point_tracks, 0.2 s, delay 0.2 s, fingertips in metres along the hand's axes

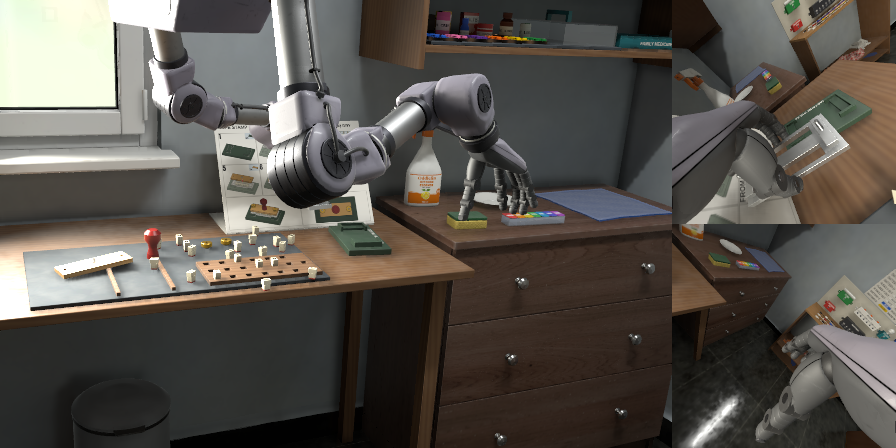R 259 -25 1315, -6 96 29, 78 -14 61, 96, tips 15 -12 123, 26 105 124, 5 106 125, -16 106 122, -40 102 103. L -56 -67 1972, 6 96 27, -96 12 -24, 52, tips 15 -11 125, 23 -78 125, 5 -79 125, -12 -42 56, -28 -40 51. Base. Camera 1413, 6 -96 -29
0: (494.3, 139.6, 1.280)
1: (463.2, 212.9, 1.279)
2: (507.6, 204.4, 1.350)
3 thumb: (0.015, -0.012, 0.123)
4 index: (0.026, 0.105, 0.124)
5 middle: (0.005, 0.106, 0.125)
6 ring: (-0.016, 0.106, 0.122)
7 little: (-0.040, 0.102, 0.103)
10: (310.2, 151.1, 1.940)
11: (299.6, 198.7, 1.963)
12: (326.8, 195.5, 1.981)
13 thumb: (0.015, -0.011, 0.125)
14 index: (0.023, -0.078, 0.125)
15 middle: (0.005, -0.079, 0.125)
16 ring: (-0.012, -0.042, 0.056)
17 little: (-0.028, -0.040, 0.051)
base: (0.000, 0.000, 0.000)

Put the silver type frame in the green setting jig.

0: (496.3, 138.9, 1.279)
1: (465.3, 212.3, 1.278)
2: (509.6, 203.7, 1.349)
10: (311.7, 150.9, 1.939)
11: (303.8, 198.1, 1.964)
12: (325.6, 195.5, 1.978)
13 thumb: (0.018, -0.037, 0.120)
14 index: (0.021, -0.059, 0.121)
15 middle: (0.005, -0.071, 0.123)
17 little: (-0.027, -0.039, 0.052)
base: (0.046, -0.077, -0.003)
